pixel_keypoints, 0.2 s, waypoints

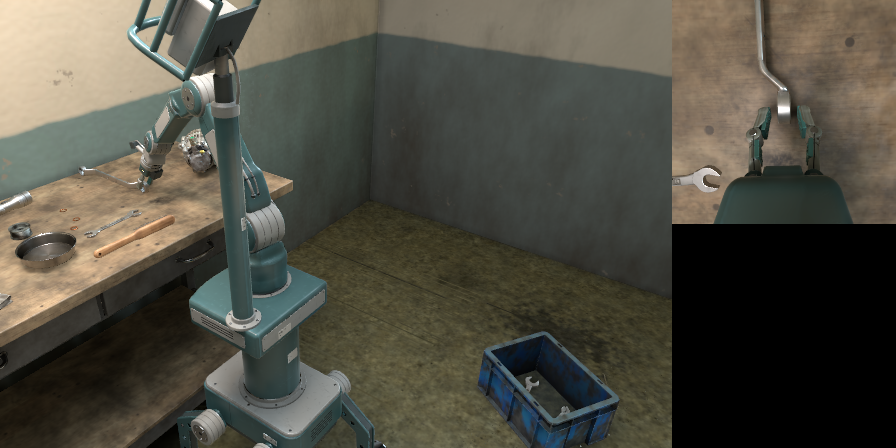R -633 -133 1876, -43 58 69, 58 -40 71, 30. Base. Camera 1748, 1 -87 -49

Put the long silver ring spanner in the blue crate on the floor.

R317404501303444501315436501 B500500500
